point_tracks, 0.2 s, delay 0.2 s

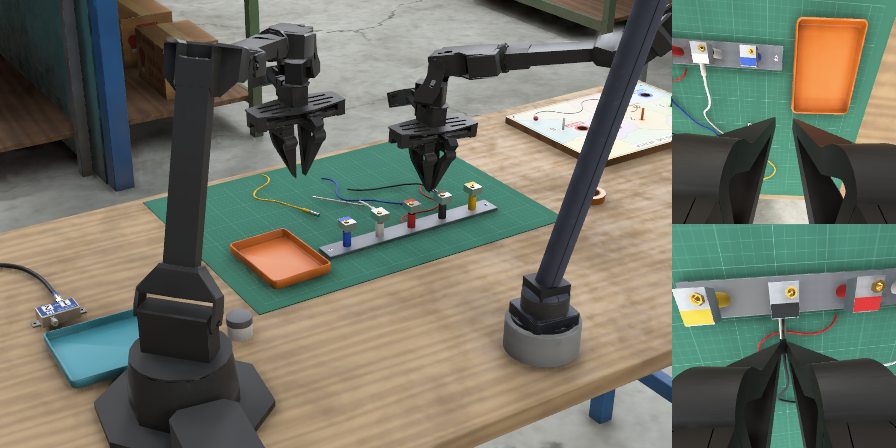R 152 -66 1824, -6 91 42, -86 17 -48, 4. L -58 -85 1698, 0 89 45, -85 24 -46, 15. Camera 818, -1 -89 -45
0: (434.9, 113.0, 1.774)
1: (434.1, 181.6, 1.830)
2: (421.9, 183.9, 1.818)
10: (295.5, 91.9, 1.644)
11: (286.8, 169.2, 1.690)
12: (307.1, 164.2, 1.706)

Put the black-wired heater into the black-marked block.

0: (435.6, 113.5, 1.772)
1: (433.8, 182.3, 1.827)
2: (423.8, 184.2, 1.818)
10: (295.7, 92.0, 1.645)
11: (287.0, 169.2, 1.690)
12: (307.1, 164.3, 1.707)
